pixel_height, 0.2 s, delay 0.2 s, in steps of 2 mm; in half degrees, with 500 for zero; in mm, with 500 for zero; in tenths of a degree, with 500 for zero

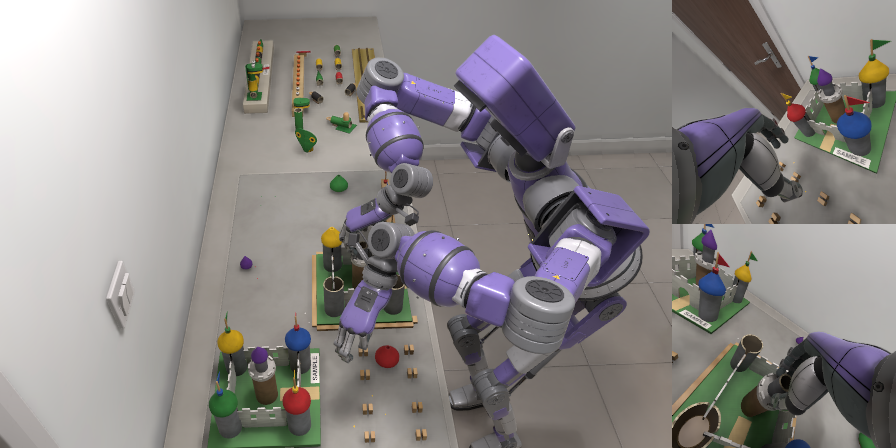R 47 983 935, 1 100 1, -100 1 3, 25, tips 15 26 124, 24 65 125, 6 66 125, -10 42 57. L 25 957 662, 0 100 0, 52 0 85, 63, tips 15 -8 125, 24 -86 126, 6 -86 125, -10 -40 66. Base. Camera 1976, -1 69 72, 100 2 0

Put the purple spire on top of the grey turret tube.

R360237514500500500511t500496500i500507500m500506500r500498508 L355338510t500500500i500500500m500501500r500500500 B500500500
